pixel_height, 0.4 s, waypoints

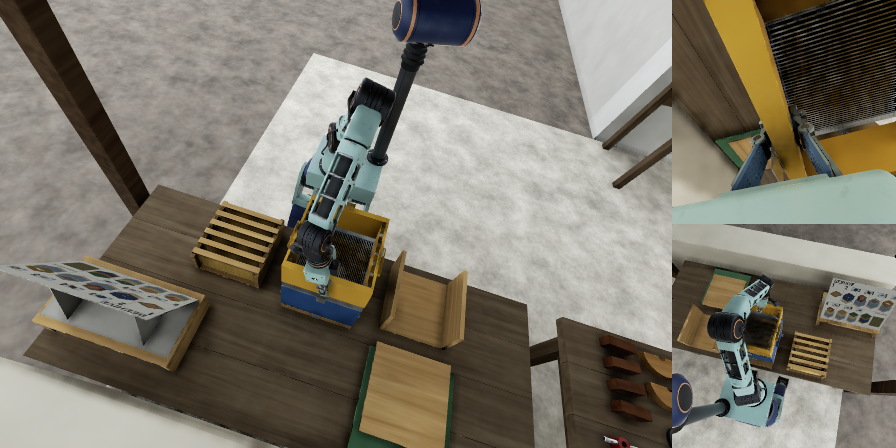R 109 947 383, 21 98 -5, 28 -2 96, 20. Base. Camera 1228, 12 83 54, 99 -15 0

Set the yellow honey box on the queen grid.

R325287275507500502480 B500500500
